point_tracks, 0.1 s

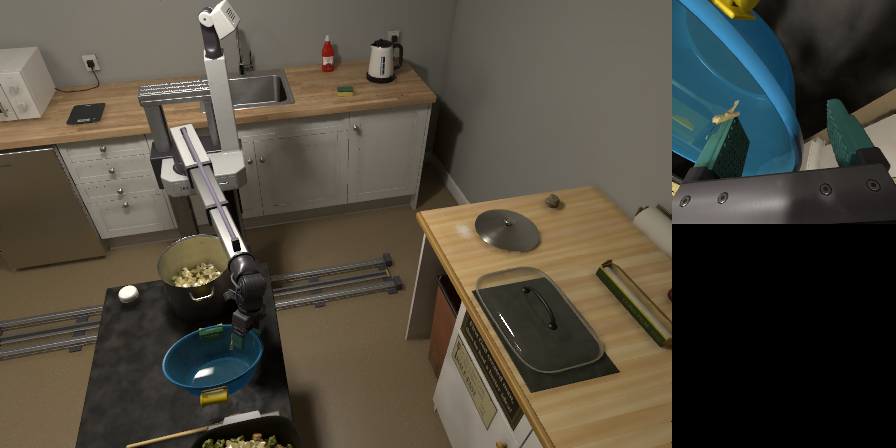R -268 340 1360, -15 88 44, 48 -32 81, 76. Base. Camera 2107, 0 -75 -67
0: (249.5, 303.2, 1.307)
1: (236.3, 343.5, 1.321)
2: (256.7, 326.8, 1.399)
base: (0.000, 0.000, 0.000)

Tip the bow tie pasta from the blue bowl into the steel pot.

0: (248.5, 296.5, 1.288)
1: (234.9, 337.5, 1.301)
2: (255.6, 321.2, 1.380)
